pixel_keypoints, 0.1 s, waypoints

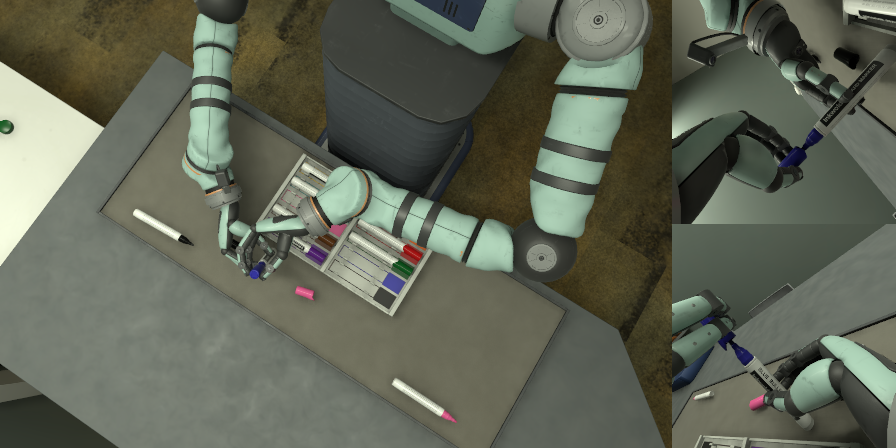R -127 60 1015, 85 53 5, -53 83 17, 11, tips 13 27 105, 17 50 106, 4 50 105. L -127 75 928, -37 92 14, 93 38 -2, 11, tips 12 -28 104, 17 -52 105, 4 -52 105. Base. Camera 1893, 0 -19 -98

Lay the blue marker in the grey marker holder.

R369498501430543502424557500t500515495i500491497m500496498 L447462512428566516416559515t501489497i500508498m500505498 B500500500
